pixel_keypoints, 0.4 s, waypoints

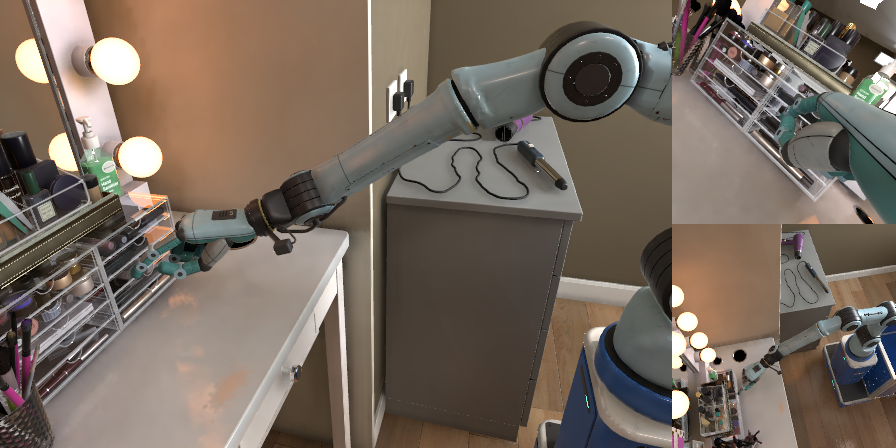R -266 97 793, -51 79 34, -85 -39 -36, 0, tips 39 93 113, 36 126 145, 6 48 76, -12 45 70, -26 45 65. Camera 493, -5 -88 -48

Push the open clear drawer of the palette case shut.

R384500490361586491350580491t500500500i495509497m500499501r500500500l500500500
